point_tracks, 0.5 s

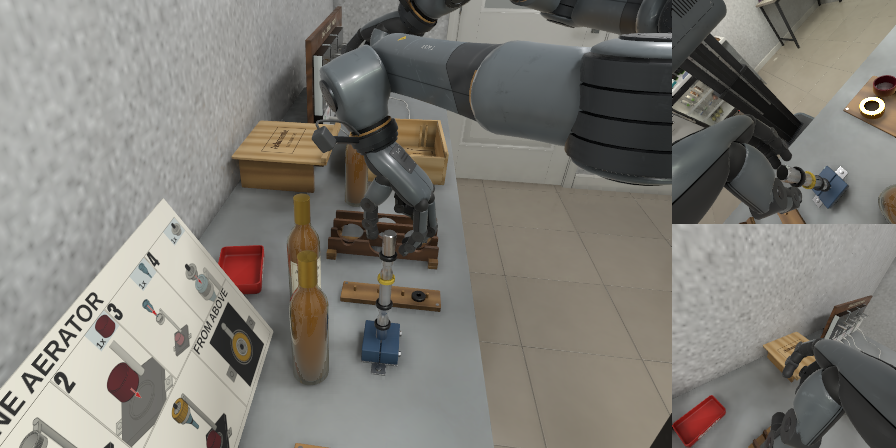R 36 -245 811, -39 84 36, -36 -51 78, 28, tips 17 16 108, 27 77 109, 6 44 75, -13 40 67. L 78 18 679, -16 79 60, -92 -35 21, 34, tips 17 -22 124, 26 -72 125, 6 -72 124, -13 -40 66. Camera 616, 1 -84 -54
0: (386.0, 11.3, 0.768)
1: (361.7, 85.3, 0.793)
2: (350.6, 77.8, 0.830)
3: (0.017, 0.016, 0.108)
4: (0.027, 0.077, 0.109)
5: (0.006, 0.044, 0.075)
6: (-0.013, 0.040, 0.067)
10: (410.7, 164.2, 0.608)
11: (371.8, 229.1, 0.685)
12: (406.9, 242.3, 0.674)
13: (0.017, -0.022, 0.124)
14: (0.026, -0.072, 0.125)
15: (0.006, -0.072, 0.124)
16: (-0.013, -0.040, 0.066)

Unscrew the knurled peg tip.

0: (386.0, 10.9, 0.767)
1: (361.8, 84.9, 0.792)
2: (350.6, 77.4, 0.830)
4: (0.026, 0.076, 0.109)
10: (405.7, 166.8, 0.601)
11: (376.4, 224.6, 0.694)
12: (400.5, 247.1, 0.663)
13: (0.016, -0.022, 0.124)
15: (0.006, -0.073, 0.124)
